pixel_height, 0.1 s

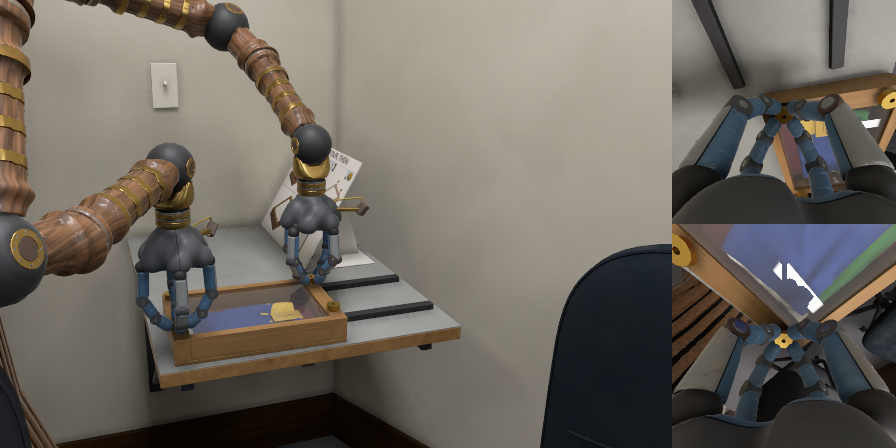R -276 515 1109, 0 100 0, 33 0 -94, 20, tips 0 -20 177, 20 0 177, 0 19 177, -20 -1 177. L -48 515 1347, 0 100 0, 81 1 -59, 20, tips 0 20 177, 20 1 178, 0 -20 178, -20 0 178. Base. Camera 587, 0 29 96, 100 -1 0

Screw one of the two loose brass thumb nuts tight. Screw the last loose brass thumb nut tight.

R177319073500500500486t500502498i496500498m500496498r504500498 L310273073500499500486t500498499i496500498m500504498r504500498
